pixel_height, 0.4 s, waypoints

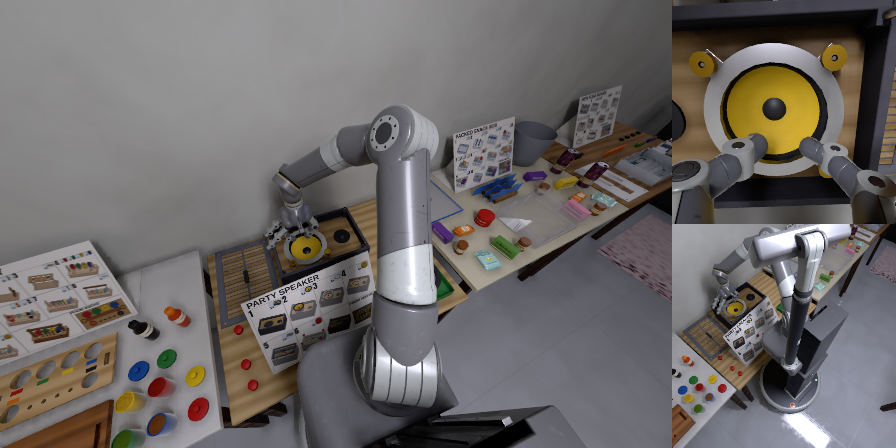R -141 755 571, 0 100 0, -96 0 -28, 31, tips 0 -28 176, 30 123 158, 0 26 178, -30 124 157. Base. Camera 941, 0 77 64, 100 0 0

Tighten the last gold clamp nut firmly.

R285230184500445500501t500500500i500501499m500500500r500500500 B500500500
